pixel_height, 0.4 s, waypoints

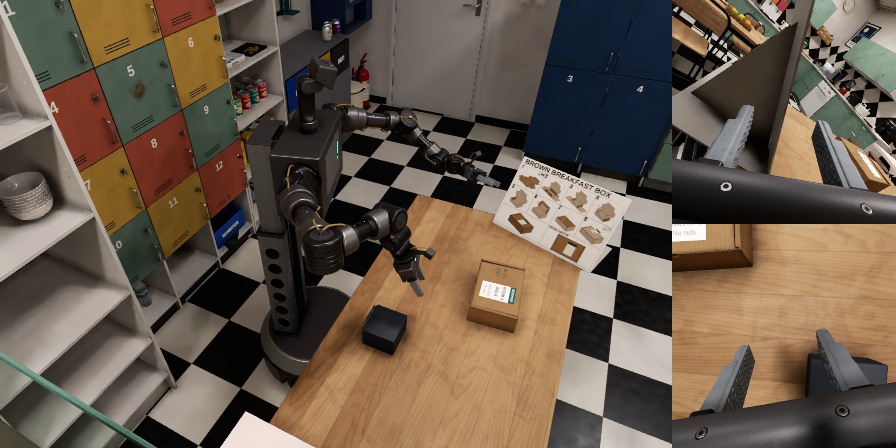R 227 1104 1015, 41 91 -9, -21 0 -98, 60. L 632 1175 1647, 66 2 -75, -65 -50 -58, 56. Base. Camera 1305, -2 64 77, 100 3 0

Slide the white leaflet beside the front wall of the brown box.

R419283201 L495184130499499500500 B500500500
